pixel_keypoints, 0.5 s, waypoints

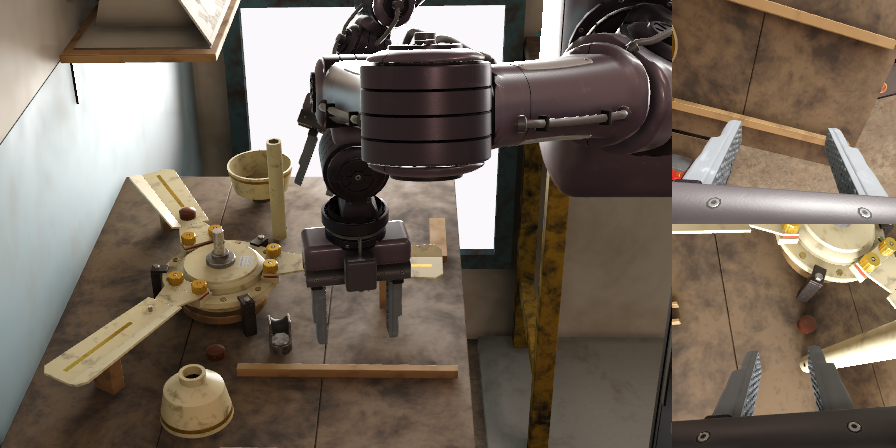R -30 -61 1630, -34 94 -4, -94 -34 2, 38. L 23 114 1226, 3 86 51, 99 -9 9, 67. Base. Camera 861, -3 -86 -50

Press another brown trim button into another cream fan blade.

R456338426468453471429451465 L516516500 B500500500
